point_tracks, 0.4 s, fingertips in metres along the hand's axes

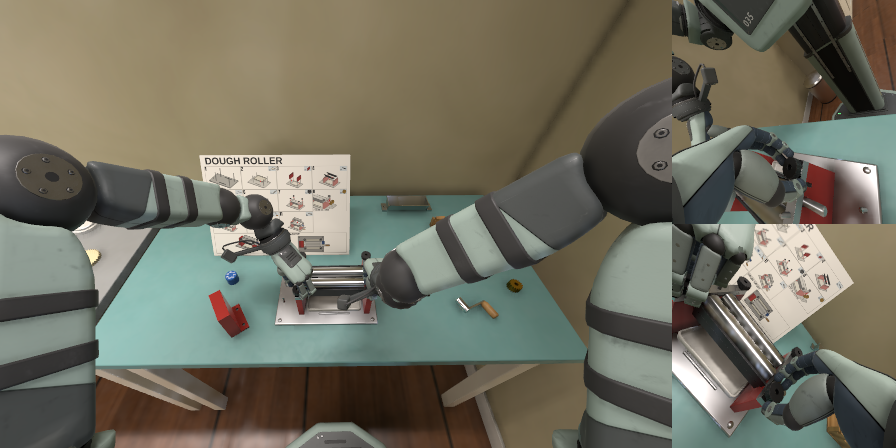R 79 146 562, 0 71 71, -5 -71 70, 26, tips 13 20 104, 20 59 105, 4 59 105, -8 36 47. L -89 148 564, 0 69 72, -80 -43 42, 27, tips 12 -19 104, 20 -59 105, 5 -59 105, -8 -36 47. Base. Camera 1482, 0 -70 -72
0: (375.5, 254.9, 0.477)
1: (371.1, 296.5, 0.546)
2: (368.1, 278.5, 0.578)
3 thumb: (0.013, 0.020, 0.104)
4 index: (0.020, 0.059, 0.105)
5 middle: (0.004, 0.059, 0.105)
6 ring: (-0.008, 0.036, 0.047)
10: (288.8, 256.4, 0.477)
11: (288.7, 282.1, 0.574)
12: (303.8, 293.3, 0.554)
13 thumb: (0.012, -0.019, 0.104)
14 index: (0.020, -0.059, 0.105)
15 middle: (0.005, -0.059, 0.105)
16 ring: (-0.008, -0.036, 0.047)
base: (0.000, 0.000, 0.000)

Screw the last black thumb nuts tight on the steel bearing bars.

0: (375.8, 255.4, 0.477)
1: (378.1, 293.8, 0.551)
2: (362.1, 280.9, 0.575)
3 thumb: (0.012, 0.019, 0.104)
5 middle: (0.005, 0.059, 0.105)
6 ring: (-0.008, 0.034, 0.054)
10: (289.8, 256.8, 0.477)
11: (286.2, 288.9, 0.562)
12: (307.0, 287.2, 0.565)
15 middle: (0.005, -0.060, 0.105)
16 ring: (-0.008, -0.034, 0.054)
